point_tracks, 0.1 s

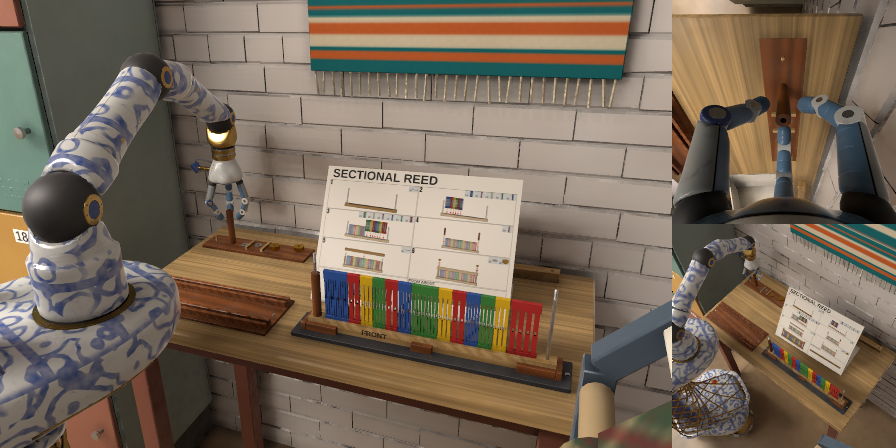R -278 -30 1533, 2 92 40, 79 -26 55, 38, tips 0 -27 147, 23 13 146, -23 14 147. Base. Camera 664, -3 -92 -39
0: (224.3, 167.8, 1.485)
1: (219.0, 214.2, 1.517)
2: (238.5, 208.7, 1.548)
3: (0.000, -0.027, 0.147)
4: (0.023, 0.013, 0.146)
5: (-0.023, 0.014, 0.147)
base: (0.000, 0.000, 0.000)

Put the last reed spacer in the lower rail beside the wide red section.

0: (224.3, 167.8, 1.485)
1: (220.2, 213.9, 1.519)
2: (237.4, 209.0, 1.547)
3: (0.000, -0.021, 0.147)
4: (0.019, 0.011, 0.147)
5: (-0.018, 0.010, 0.147)
